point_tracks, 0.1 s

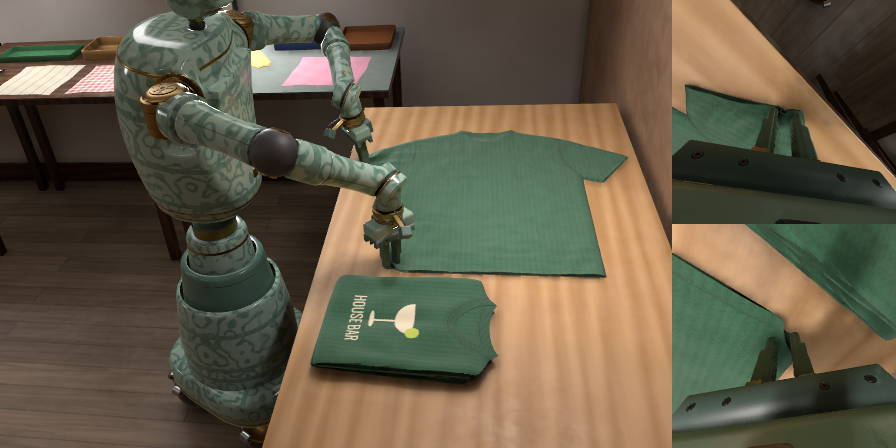R 127 85 1607, 9 82 56, -81 39 -44, 18. L 81 -191 2020, 26 76 59, -38 -49 79, 18. Base. Camera 993, -10 -82 -56
0: (387.5, 216.9, 1.540)
1: (396.5, 256.3, 1.616)
2: (383.7, 263.2, 1.599)
10: (353.1, 122.3, 1.949)
11: (360.4, 154.7, 2.035)
12: (365.7, 160.1, 2.005)
base: (0.000, 0.000, 0.000)

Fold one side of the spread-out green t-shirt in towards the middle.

0: (387.9, 217.7, 1.541)
1: (396.0, 257.6, 1.616)
2: (385.1, 263.4, 1.602)
10: (353.7, 123.3, 1.949)
11: (361.3, 156.0, 2.033)
12: (365.9, 160.7, 2.007)
